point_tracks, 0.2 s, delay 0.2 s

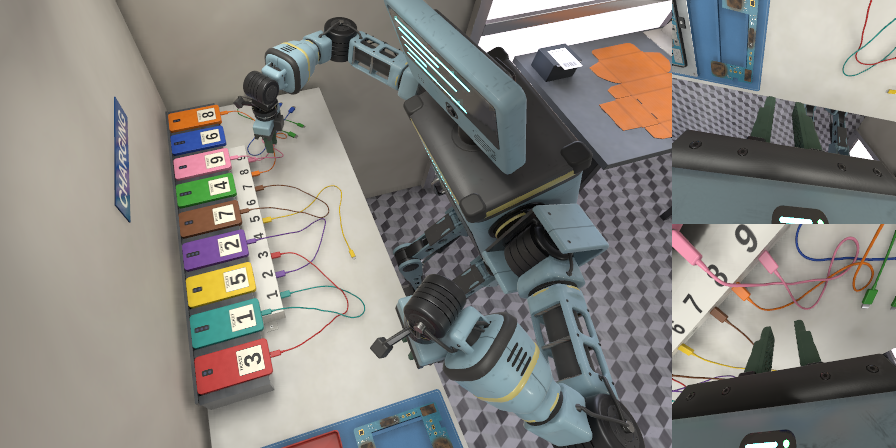R -196 -241 1208, -1 54 84, 18 -82 54, 27. L 144 233 756, -1 54 84, -27 -81 52, 23. Base. Camera 1857, 0 -53 -85
0: (265.1, 113.3, 1.107)
1: (268.5, 149.5, 1.195)
2: (272.7, 138.4, 1.220)
10: (422.3, 324.5, 0.655)
11: (406.2, 334.3, 0.767)
12: (414.5, 356.3, 0.744)
base: (0.000, 0.000, 0.000)

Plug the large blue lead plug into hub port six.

0: (275.5, 94.4, 1.170)
1: (276.9, 129.6, 1.260)
2: (283.3, 119.9, 1.283)
10: (422.3, 324.4, 0.655)
11: (406.2, 334.2, 0.767)
12: (414.5, 356.3, 0.744)
